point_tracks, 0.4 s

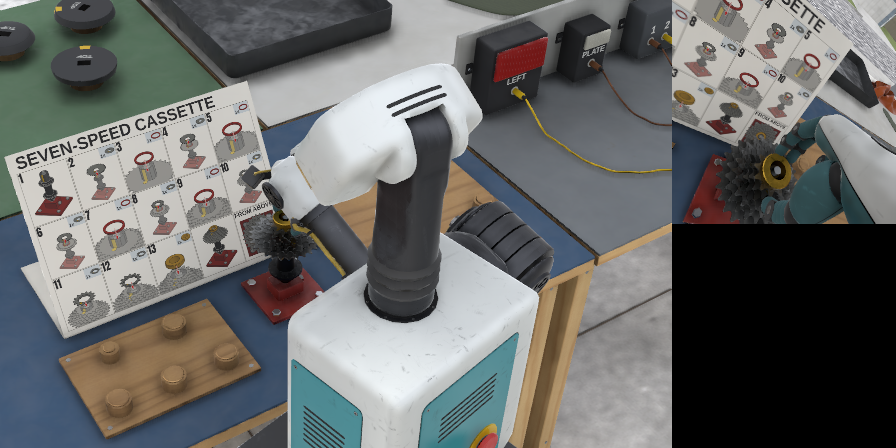R -73 -12 1754, -3 75 67, -36 -63 69, 47, tips 16 18 124, 25 79 126, 6 80 126, -10 40 66, -21 39 59. Base. Camera 1296, 3 -76 -65
0: (289.1, 155.3, 1.674)
1: (295.8, 229.0, 1.731)
2: (281.7, 202.3, 1.777)
3: (0.016, 0.018, 0.124)
4: (0.025, 0.079, 0.126)
5: (0.006, 0.080, 0.126)
6: (-0.010, 0.040, 0.066)
7: (-0.021, 0.039, 0.059)
base: (0.000, 0.000, 0.000)

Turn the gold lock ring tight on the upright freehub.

0: (274.5, 150.4, 1.683)
1: (281.2, 223.4, 1.740)
2: (268.5, 198.7, 1.784)
3: (0.015, 0.018, 0.124)
4: (0.023, 0.076, 0.125)
5: (0.006, 0.076, 0.125)
6: (-0.010, 0.041, 0.065)
